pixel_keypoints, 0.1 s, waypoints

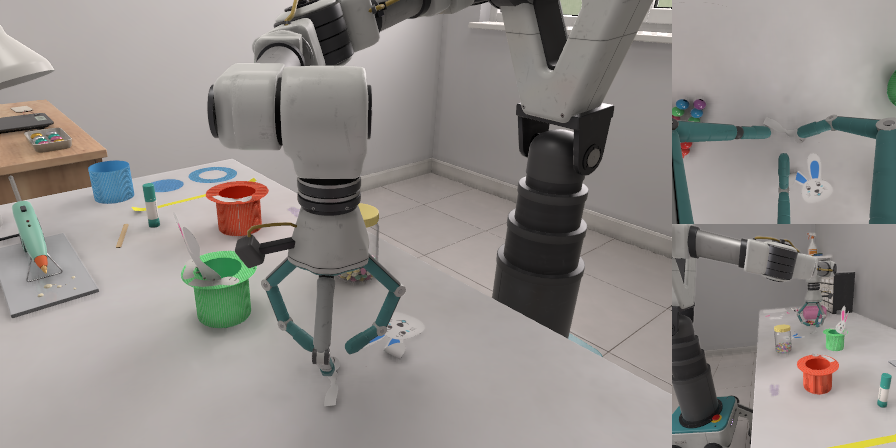R -7 165 585, 0 91 42, 8 -42 91, 38, tips 0 -26 167, 23 13 168, -21 12 168. Base. Camera 413, 0 -91 -42

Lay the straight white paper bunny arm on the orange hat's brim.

R493590499490755499496703499t500500500i500500500m500500500 B500501500
